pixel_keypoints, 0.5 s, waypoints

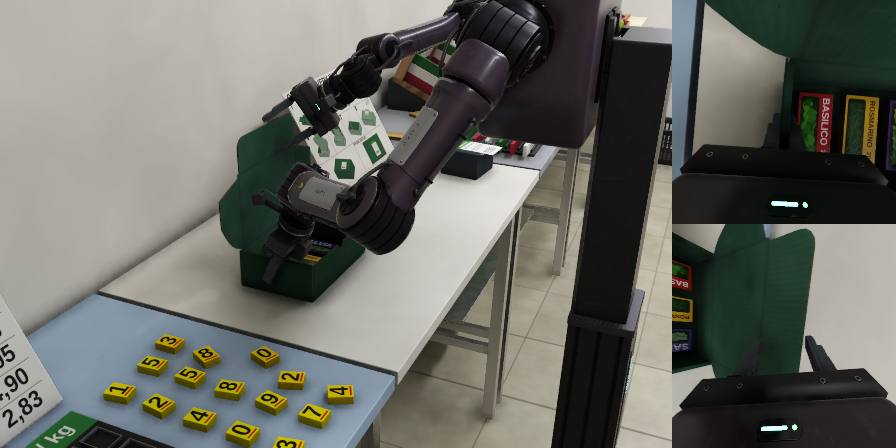R -121 -195 1641, -82 47 31, -56 -78 -28, 60. L -130 102 1584, -38 75 54, 44 -37 82, 9. Base. Camera 783, 0 -91 -41

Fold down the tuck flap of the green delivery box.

R489335508448394506430344504 L456508500438571498432577503 B500500500
